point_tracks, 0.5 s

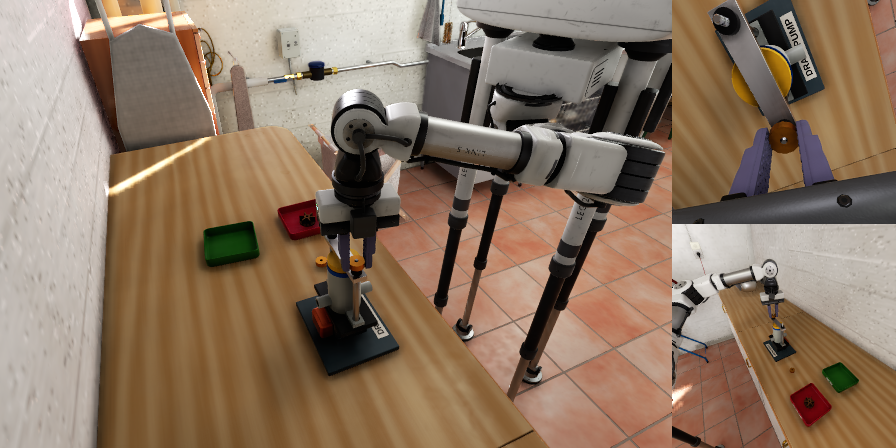R 31 56 635, 2 81 59, 98 -12 14, 24. Base. Camera 1561, -2 -80 -60
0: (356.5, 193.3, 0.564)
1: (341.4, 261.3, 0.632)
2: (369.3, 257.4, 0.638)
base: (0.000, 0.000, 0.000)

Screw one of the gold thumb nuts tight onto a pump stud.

0: (355.6, 199.4, 0.570)
1: (348.8, 264.0, 0.641)
2: (361.6, 264.0, 0.641)
